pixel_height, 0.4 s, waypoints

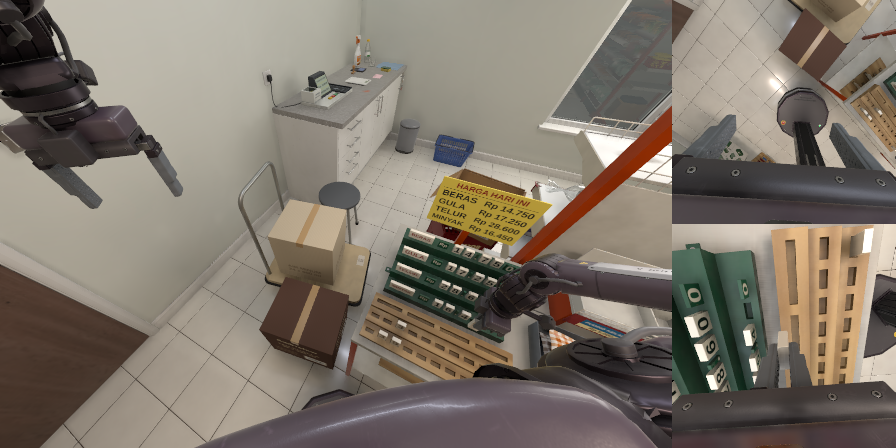R 421 688 224, 0 100 0, -45 0 -89, 11. L -322 233 275, 0 100 0, 97 0 24, 110. Base. Head -14 48. Camera 829, 0 74 67, 100 0 0

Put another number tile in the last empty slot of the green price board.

R484313106500500500489 L133192596500500500500 B500500500
